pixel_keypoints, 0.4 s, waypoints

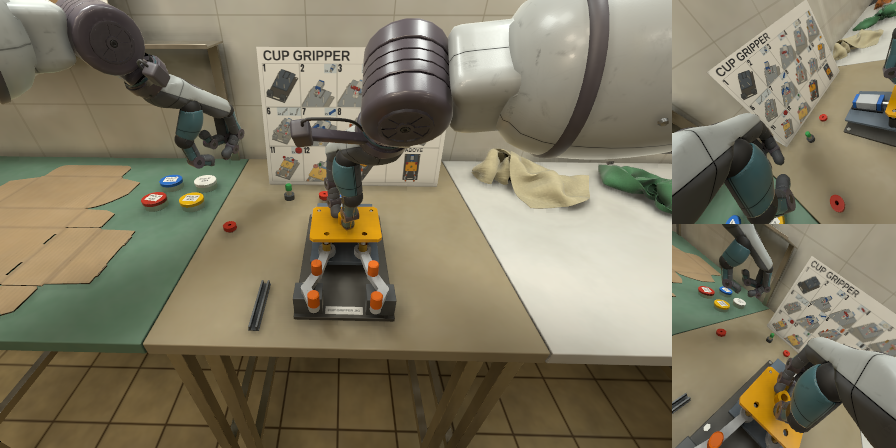R 16 -19 510, -2 79 62, -20 -61 77, 11, tips 22 41 153, 34 72 155, 9 73 154. L -231 -122 611, 0 80 60, -52 51 -69, 8, tips 24 -38 133, 26 -78 136, 8 -54 93. Base. Camera 391, 0 -80 -60

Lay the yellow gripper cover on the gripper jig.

R512387512510493519507482502t500525491i497485494m499488494 L367311500377409503386403497t500500500i500500500m500500500
